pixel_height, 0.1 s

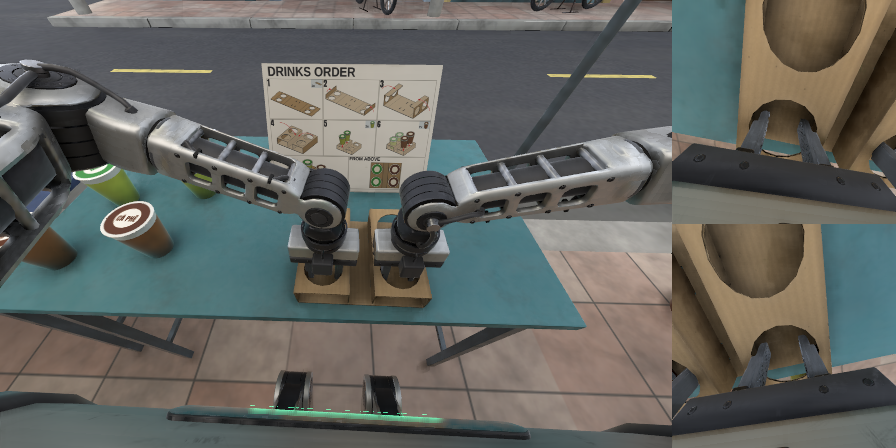R 123 425 207, 3 100 0, 100 -3 -5, 40. L -23 425 212, -4 100 0, 100 4 -5, 40. Base. Head 2 52. Camera 462, 0 79 62, 100 0 0

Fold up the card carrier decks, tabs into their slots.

R398271044500500499499 L322268045500500501500 B500500500
